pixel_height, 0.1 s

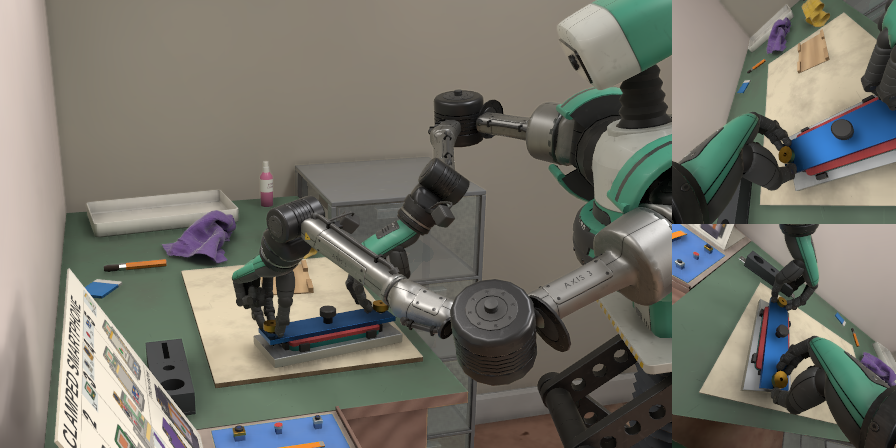R 69 535 1306, 2 100 1, -100 2 -6, 27, tips 15 25 124, 23 67 125, 6 67 125, -9 40 60, -21 40 54. L -99 536 1227, 1 100 0, 55 -1 -84, 27, tips 15 -26 124, 24 -68 125, 6 -68 125, -9 -40 59, -21 -40 54. Base. Camera 599, 0 29 96, 100 0 0

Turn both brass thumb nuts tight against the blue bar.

R379302064499444500501t500500500i500500500m500500500r499500501l500500501 L272322064500446500501t500501500i500499500m500499500r499500502l500500502 B500500500
